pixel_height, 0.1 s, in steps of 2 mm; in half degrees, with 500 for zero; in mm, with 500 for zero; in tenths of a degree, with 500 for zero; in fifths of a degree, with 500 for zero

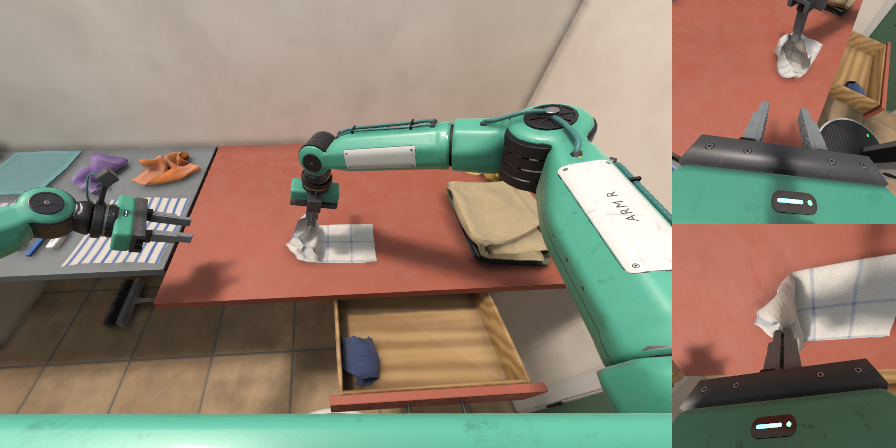R -64 524 478, -15 99 0, 99 15 2, 2. L -330 450 385, 76 57 32, 39 0 -92, 41. Base. Head 0 48. Camera 1442, 0 75 67, 100 0 0

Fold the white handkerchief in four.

R303222456500500492498 L184228496500500500500 B500500500 E500500
